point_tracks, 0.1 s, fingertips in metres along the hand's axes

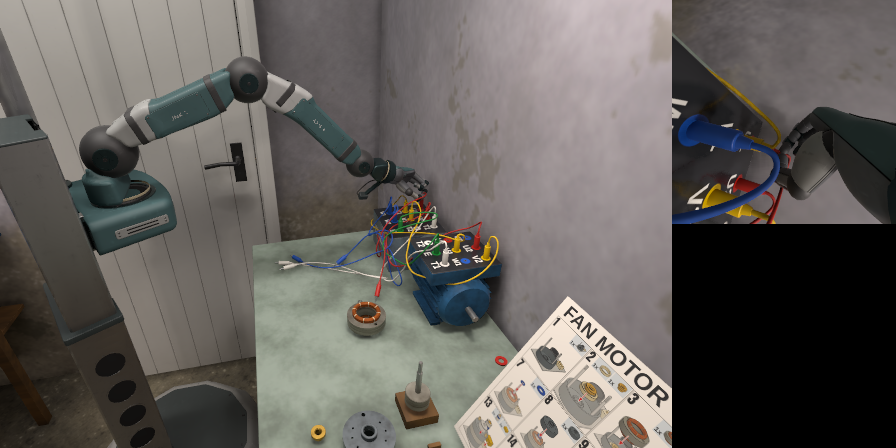R 266 -79 1156, 76 65 -2, 46 -51 72, 0, tips 18 36 105, 20 49 107, 6 44 71. Base. Camera 657, -3 -87 -49
0: (394.9, 169.3, 1.158)
1: (425.0, 197.7, 1.148)
2: (427.0, 194.5, 1.163)
3 thumb: (0.018, 0.036, 0.105)
4 index: (0.020, 0.049, 0.107)
5 middle: (0.006, 0.044, 0.071)
base: (0.000, 0.000, 0.000)

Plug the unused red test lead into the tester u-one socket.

0: (394.2, 170.0, 1.159)
1: (424.4, 198.3, 1.150)
2: (426.4, 195.1, 1.164)
3 thumb: (0.019, 0.048, 0.100)
4 index: (0.022, 0.038, 0.100)
5 middle: (0.006, 0.044, 0.068)
base: (0.000, 0.000, 0.001)
